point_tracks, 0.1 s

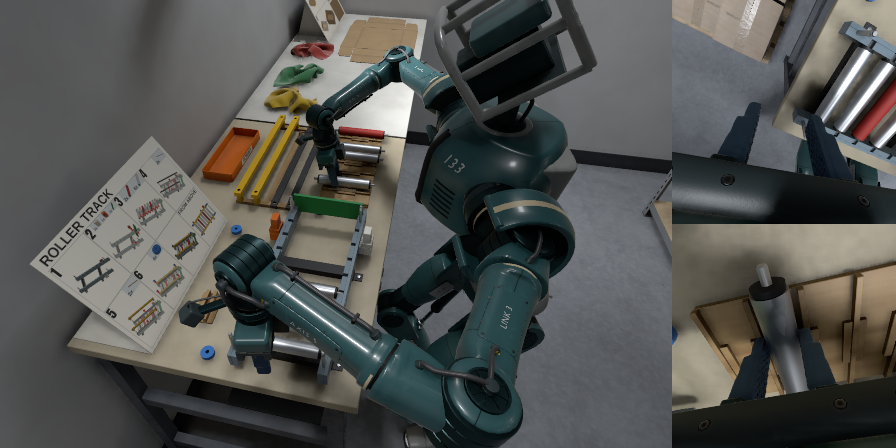R 0 -138 1289, 21 72 66, 18 -69 70, 29. L -111 200 669, 0 71 70, -1 -70 71, 45. Base. Camera 843, 0 -71 -70
0: (326.1, 144.0, 1.209)
1: (333.4, 182.5, 1.271)
2: (336.3, 172.5, 1.306)
10: (254.2, 305.8, 0.585)
11: (266.9, 331.6, 0.692)
12: (262.3, 369.2, 0.646)
base: (0.000, 0.000, 0.000)

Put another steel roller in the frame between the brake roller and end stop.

0: (325.2, 133.9, 1.179)
1: (333.0, 172.7, 1.245)
2: (335.3, 165.0, 1.272)
10: (254.5, 305.7, 0.585)
11: (267.1, 331.5, 0.692)
12: (262.5, 369.1, 0.646)
